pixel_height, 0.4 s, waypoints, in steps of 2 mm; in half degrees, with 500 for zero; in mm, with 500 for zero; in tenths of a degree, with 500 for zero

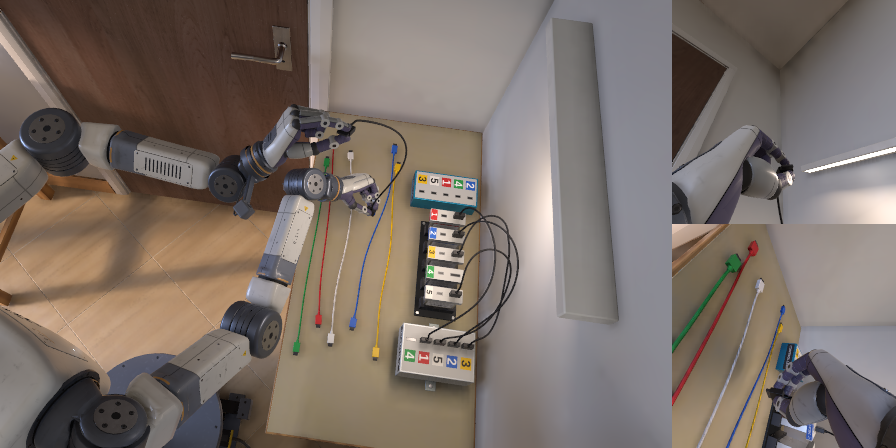R 128 1125 537, 56 74 -38, 53 3 84, 3, tips 15 39 123, 24 57 125, 6 57 125, -10 43 56, -22 42 51. L 40 721 482, 100 2 7, 0 94 -33, 0, tips 15 -40 124, 16 -60 125, 7 -45 63, -10 -43 56, -22 -42 51. Base. Camera 2000, 4 91 40, 100 -4 0

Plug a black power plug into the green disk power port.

R392218460485499523497t503524490i498488495m499488494r500500500l501499501 L314159618538509505500t502485494i503516494m500500500r500501500l501501501 B500500500
